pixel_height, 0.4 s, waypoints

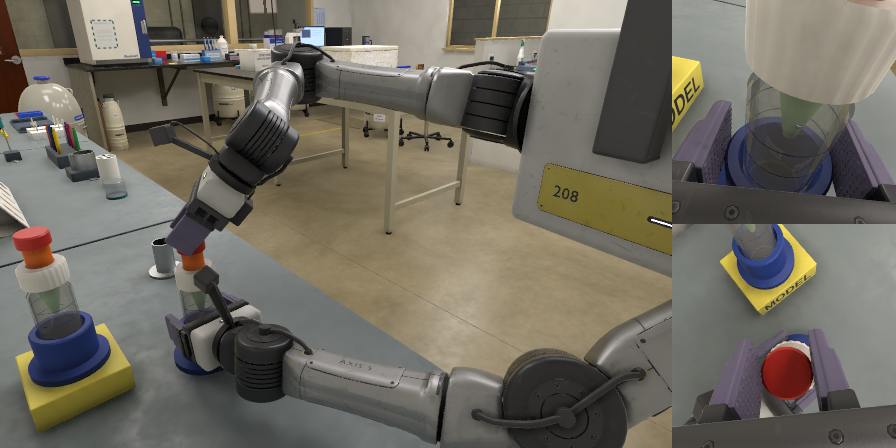R -211 258 545, -66 74 -13, -19 -1 98, 38. L -209 400 550, -68 13 72, 73 0 68, 76. Base. Camera 467, 0 41 91, 100 1 0

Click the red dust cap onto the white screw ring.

R183231212500500500463 L200315068500500500490 B500500500
